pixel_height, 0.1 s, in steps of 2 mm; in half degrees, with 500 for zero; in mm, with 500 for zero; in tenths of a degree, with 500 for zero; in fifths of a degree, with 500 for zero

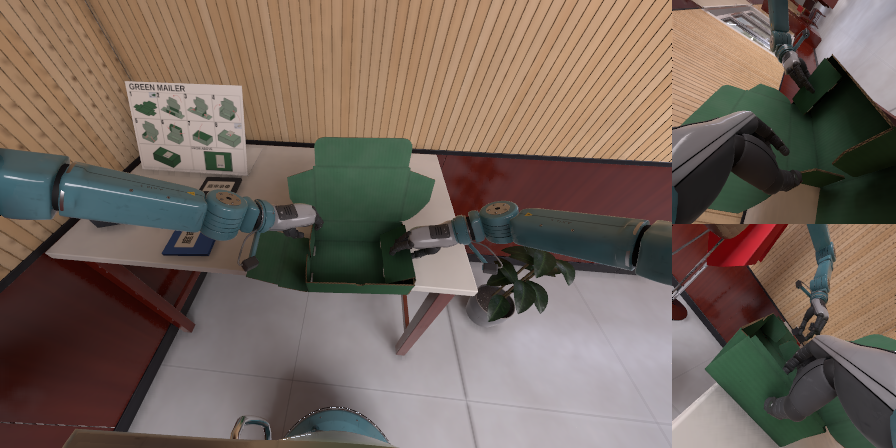R 170 517 352, -36 91 19, -93 -36 -2, 23, tips 15 21 124, 15 73 125, 6 44 70. L -67 461 383, 14 92 37, -91 27 -33, 16, tips 15 -25 125, 15 -68 125, 6 -44 74. Base. Head 3 49. Camera 1358, 0 75 66, 100 0 0

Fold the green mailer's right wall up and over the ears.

R402253420500500500497t500502500i501498500m500500500 L308229447496515510499t500500500i500500500m500500500 B500500500 E500500
